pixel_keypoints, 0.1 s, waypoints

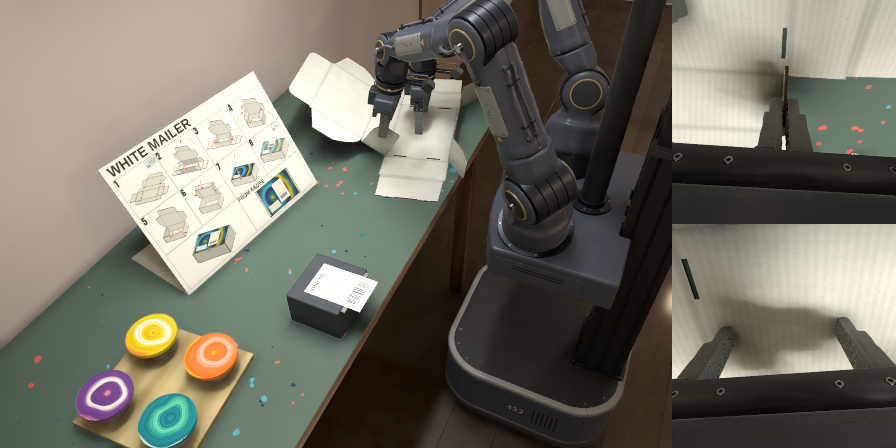R 231 -285 1529, 9 73 68, -24 68 -69, 100. L 117 -227 1393, -5 70 71, -28 67 -68, 3. Base. Camera 872, -9 -73 -68

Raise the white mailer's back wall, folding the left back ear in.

R585287506587327507580367505 L576311500558375500561364503 B500500500
